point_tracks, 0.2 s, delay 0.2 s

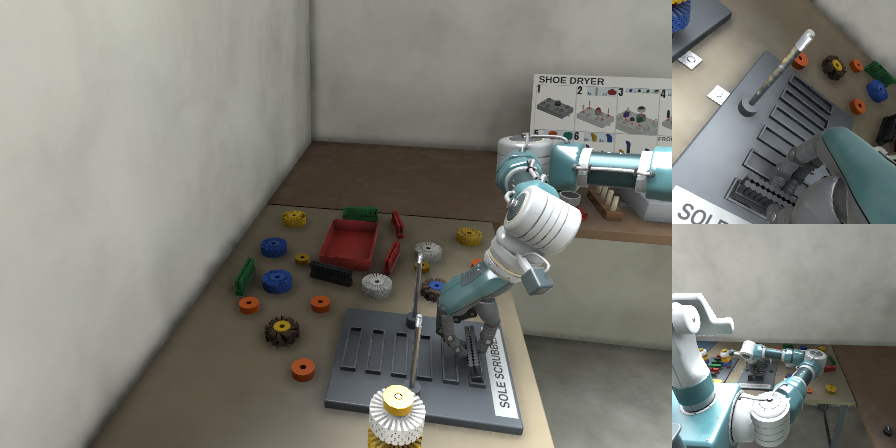R 202 183 710, 21 89 42, -95 8 29, 11, tips 14 33 124, 24 58 125, 6 59 125, -10 42 56, -22 41 51. Base. Camera 538, 1 -89 -45
0: (462.3, 278.2, 0.660)
1: (480.6, 345.1, 0.705)
2: (459.0, 345.3, 0.714)
3: (0.014, 0.033, 0.124)
4: (0.024, 0.058, 0.125)
5: (0.006, 0.059, 0.125)
6: (-0.010, 0.042, 0.056)
7: (-0.022, 0.041, 0.051)
base: (0.000, 0.000, 0.000)

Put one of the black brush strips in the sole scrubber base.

0: (484.8, 280.7, 0.657)
1: (481.1, 348.2, 0.710)
2: (467.3, 346.3, 0.714)
3: (0.016, 0.047, 0.120)
4: (0.023, 0.050, 0.123)
5: (0.005, 0.054, 0.122)
6: (-0.011, 0.042, 0.056)
7: (-0.021, 0.041, 0.052)
